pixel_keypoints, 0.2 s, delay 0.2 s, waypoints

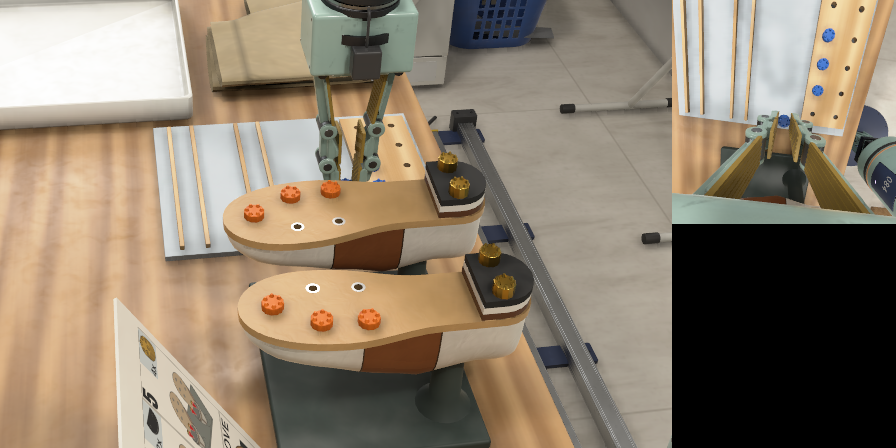R 13 -64 1357, -6 78 62, 98 -7 17, 20. Base. Camera 1737, 5 -78 -62

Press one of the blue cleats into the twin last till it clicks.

R516243409498382415522379414 B500501500
